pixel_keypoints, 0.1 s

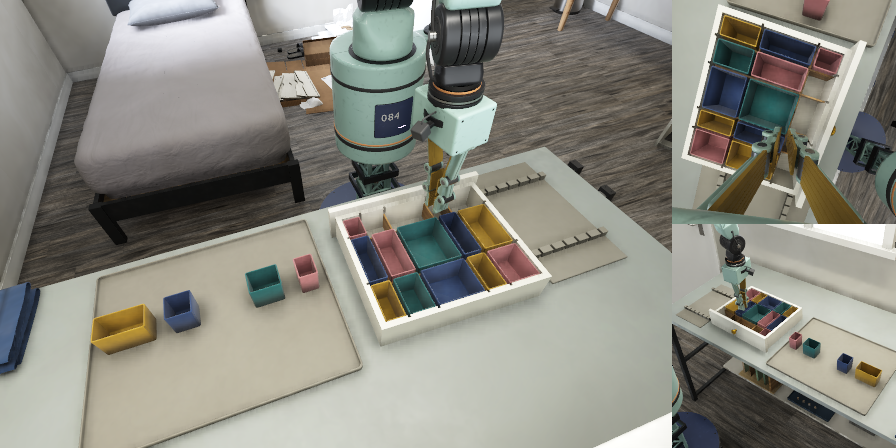R 216 -53 808, 7 68 73, -46 -63 63, 13. Camera 713, -5 -66 -75

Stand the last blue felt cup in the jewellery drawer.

R578407484578481486568469484
